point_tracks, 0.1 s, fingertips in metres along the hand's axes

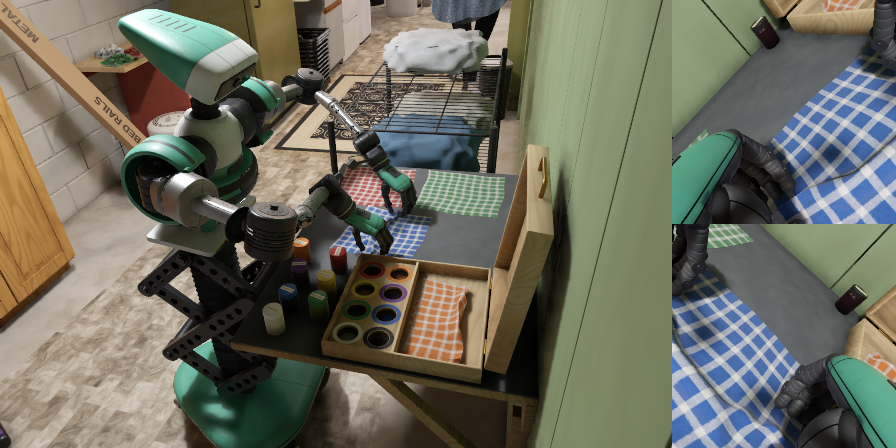R 98 61 1380, 11 81 58, 98 -1 -18, 39, tips 15 20 124, 21 74 125, 4 74 125, -13 75 122, -28 76 109. L 180 -38 1520, 9 86 50, -79 -24 56, 25, tips 15 -27 124, 21 -67 125, 4 -67 125, -13 -68 121, -28 -70 109. Base. Camera 837, -8 -83 -55
0: (368.2, 208.9, 1.311)
1: (360.6, 245.7, 1.385)
2: (382.6, 245.7, 1.375)
3 thumb: (0.015, 0.020, 0.124)
4 index: (0.021, 0.074, 0.125)
5 middle: (0.004, 0.074, 0.125)
6 ring: (-0.013, 0.075, 0.122)
7 little: (-0.028, 0.076, 0.109)
10: (394.4, 173.4, 1.460)
11: (389.2, 208.4, 1.533)
12: (402.4, 211.9, 1.507)
13 thumb: (0.015, -0.027, 0.124)
14 index: (0.021, -0.067, 0.125)
15 middle: (0.004, -0.067, 0.125)
16 ring: (-0.013, -0.068, 0.121)
17 little: (-0.028, -0.070, 0.109)
base: (0.000, 0.000, 0.000)

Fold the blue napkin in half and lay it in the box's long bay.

0: (367.5, 209.0, 1.312)
1: (359.7, 245.8, 1.386)
2: (382.3, 245.7, 1.375)
3 thumb: (0.015, 0.019, 0.124)
4 index: (0.021, 0.075, 0.125)
6 ring: (-0.013, 0.076, 0.122)
7 little: (-0.028, 0.078, 0.109)
10: (393.9, 173.3, 1.461)
11: (388.0, 208.1, 1.536)
12: (402.6, 212.0, 1.508)
13 thumb: (0.015, -0.025, 0.124)
14 index: (0.021, -0.069, 0.125)
15 middle: (0.004, -0.069, 0.125)
16 ring: (-0.013, -0.070, 0.121)
17 little: (-0.028, -0.072, 0.109)
